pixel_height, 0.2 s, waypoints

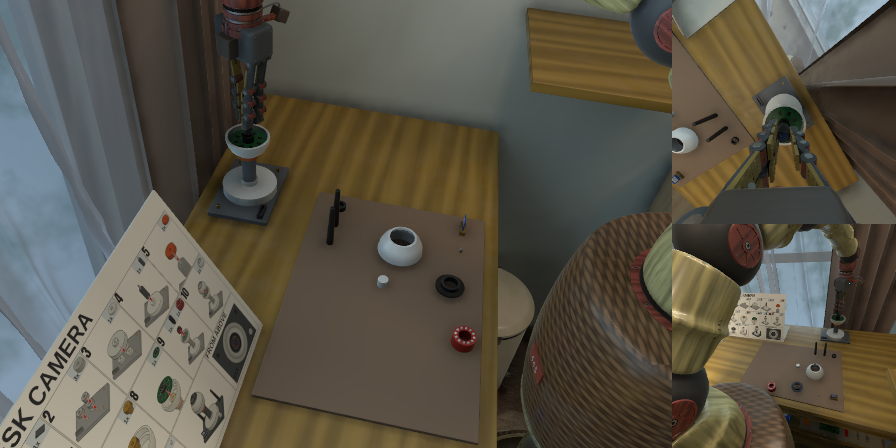R -122 632 939, -1 100 0, -75 -1 66, 18. Camera 829, 4 69 72, 100 -6 0

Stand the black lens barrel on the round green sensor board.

R246114192500500500490
